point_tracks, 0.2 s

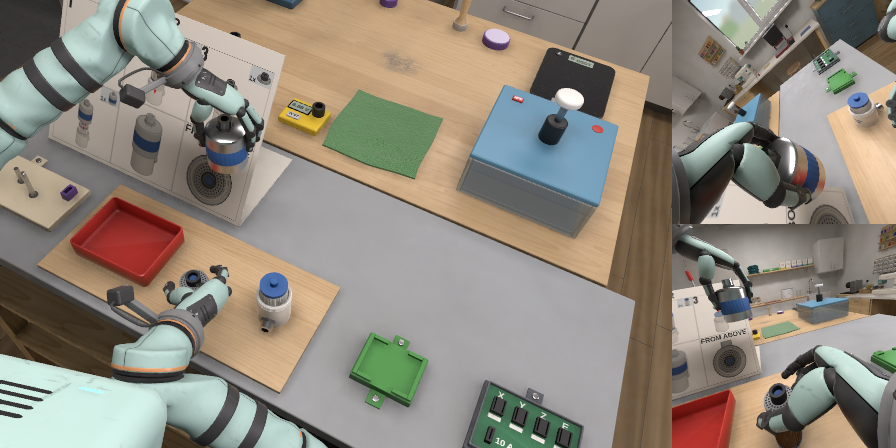R -200 76 782, -45 -23 86, 87 -33 37, 34, tips 13 7 104, 12 70 105, 5 36 62. L -159 -120 804, -10 62 78, -100 -6 -8, 52, tips 13 -8 105, 17 -72 106, 3 -72 106. Base. Camera 778, 10 -62 -78
0: (215.7, 308.2, 0.679)
1: (174.2, 284.3, 0.773)
2: (211.0, 270.2, 0.792)
3: (0.013, 0.007, 0.104)
4: (0.012, 0.070, 0.105)
5: (0.005, 0.036, 0.062)
10: (219.5, 71.7, 0.710)
11: (199.8, 138.6, 0.801)
12: (250.1, 142.0, 0.807)
13: (0.013, -0.008, 0.105)
14: (0.017, -0.072, 0.106)
15: (0.003, -0.072, 0.106)
base: (0.000, 0.000, 0.000)

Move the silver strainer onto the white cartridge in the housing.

0: (215.8, 309.1, 0.681)
1: (180.6, 282.9, 0.778)
2: (205.2, 273.4, 0.791)
3: (0.013, 0.020, 0.104)
4: (0.012, 0.057, 0.105)
10: (219.3, 71.3, 0.710)
11: (204.8, 138.7, 0.802)
12: (244.8, 141.3, 0.806)
13: (0.013, -0.042, 0.097)
14: (0.017, -0.050, 0.103)
15: (0.005, -0.059, 0.103)
